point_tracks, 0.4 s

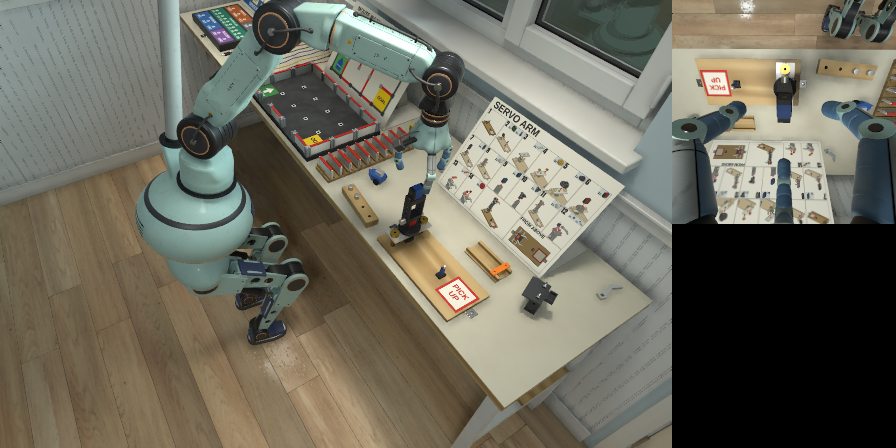R 206 -122 1088, -2 68 74, -3 -74 67, 95, tips 0 -55 147, 48 28 146, -48 28 146. Base. Camera 1734, 2 -66 -75
0: (430.6, 130.0, 1.000)
1: (425.5, 188.2, 1.049)
2: (418.1, 156.2, 1.127)
3: (0.000, -0.055, 0.147)
4: (0.048, 0.028, 0.146)
5: (-0.048, 0.028, 0.146)
base: (0.000, 0.000, 0.000)

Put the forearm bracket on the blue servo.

0: (430.6, 130.0, 1.000)
1: (425.5, 188.3, 1.049)
2: (418.1, 156.1, 1.127)
3: (0.000, -0.056, 0.147)
4: (0.049, 0.028, 0.146)
5: (-0.049, 0.028, 0.146)
base: (0.003, -0.006, 0.000)
